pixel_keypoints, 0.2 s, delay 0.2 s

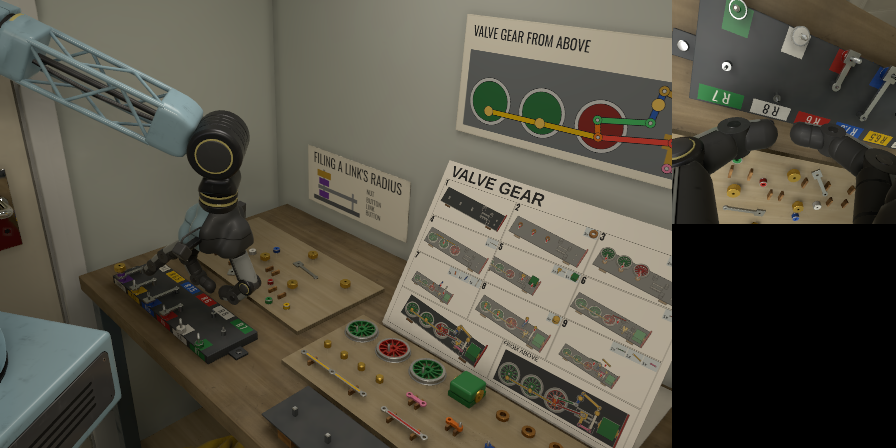R -203 117 1033, -11 84 52, -87 -34 36, 10, tips 0 -18 157, 30 123 158, 0 16 160, -30 124 157. Base. Camera 612, 1 -90 -44

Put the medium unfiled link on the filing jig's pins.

R393469607403551608385548598t500500500i500501499m500500500r500501499 B500500500
